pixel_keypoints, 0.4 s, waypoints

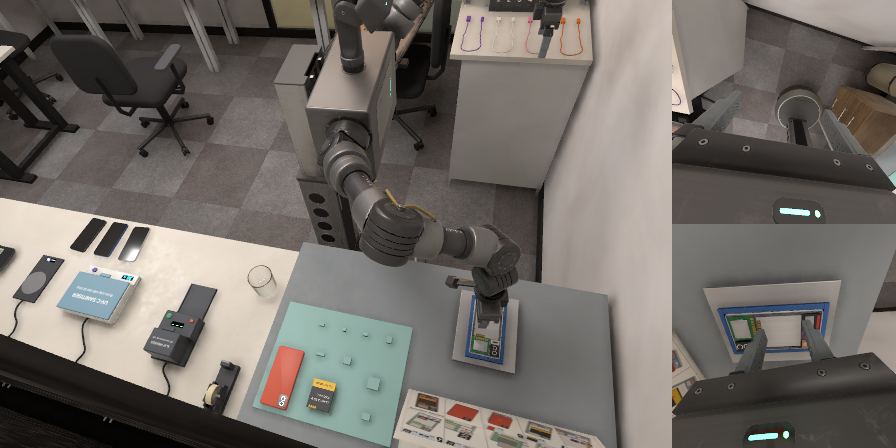R 371 228 1083, 14 57 81, 11 -82 56, 50. L 628 -554 1295, 14 57 81, -25 81 -52, 110. Base. Camera 1128, -14 -57 -81

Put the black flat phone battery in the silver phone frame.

R594641482601692478584646489 L715169500 B500500500
